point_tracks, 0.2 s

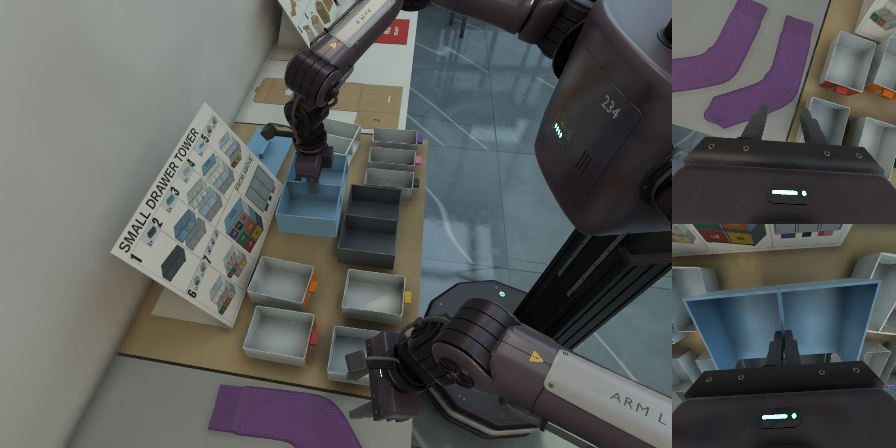R -49 -85 907, 3 61 79, 15 -79 60, 2. L 33 267 628, -47 56 69, -5 -79 61, 47. Base. Camera 812, -4 -61 -79
0: (309.5, 145.7, 0.812)
1: (312.8, 189.5, 0.901)
2: (314.5, 182.3, 0.914)
10: (400.1, 369.4, 0.546)
11: (354.1, 370.7, 0.649)
12: (357.8, 415.7, 0.608)
base: (0.000, 0.000, 0.000)

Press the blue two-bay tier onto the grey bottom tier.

0: (333.9, 144.6, 0.796)
1: (335.1, 188.9, 0.885)
2: (336.5, 182.4, 0.897)
10: (400.5, 369.0, 0.546)
11: (354.4, 370.4, 0.649)
12: (358.2, 415.4, 0.608)
